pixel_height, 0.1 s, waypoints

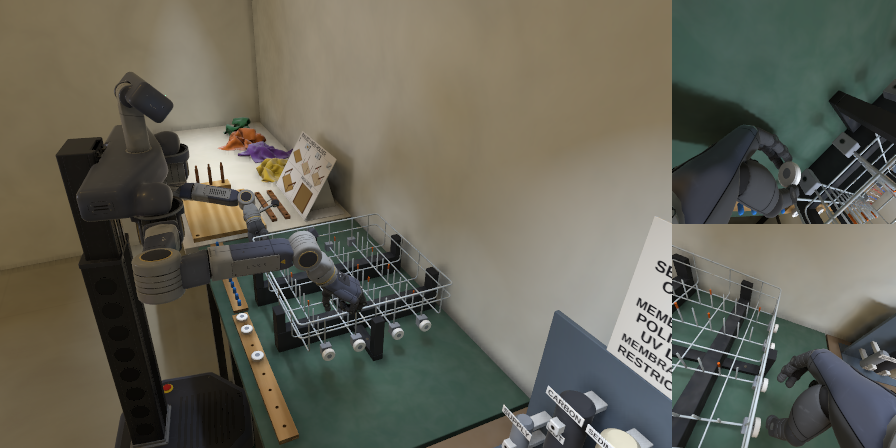R 13 764 967, -14 97 19, 98 12 14, 46, tips 15 17 124, 24 77 126, 6 77 125, -10 40 66, -21 39 60. L -241 916 1487, 33 1 -94, -16 -99 -7, 28, tips 15 -25 124, 24 -68 125, 6 -68 125, -10 -42 56, -22 -42 51. Base. Camera 986, 0 48 88, 100 0 0

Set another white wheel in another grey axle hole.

R340306222500500500501t500500500i500500499m500499501r500500500l500500500 L269252070500500500486t501486497i499507498m500506498r500500500l501501500
